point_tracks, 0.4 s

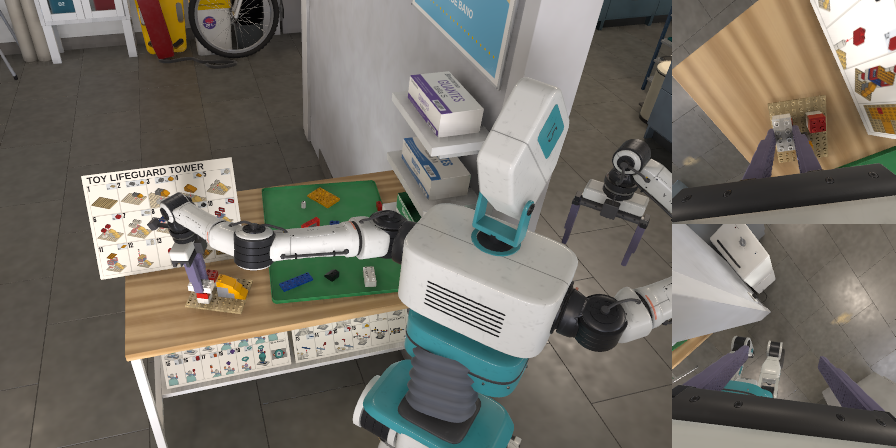R 617 58 1432, -2 77 64, 84 36 -41, 128. L -368 161 1639, 10 78 62, 15 -63 77, 30. Base. Camera 1246, 2 -77 -64
0: (610.0, 207.6, 1.355)
1: (563.4, 235.9, 1.462)
2: (626.6, 259.2, 1.401)
10: (189.0, 249.0, 1.565)
11: (202.9, 275.8, 1.659)
12: (197.0, 288.7, 1.620)
base: (0.000, 0.000, 0.000)

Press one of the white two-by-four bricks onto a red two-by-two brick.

0: (609.9, 207.5, 1.355)
1: (563.3, 235.8, 1.462)
2: (626.5, 259.2, 1.401)
10: (190.6, 249.8, 1.570)
11: (203.8, 277.7, 1.660)
12: (199.0, 288.0, 1.629)
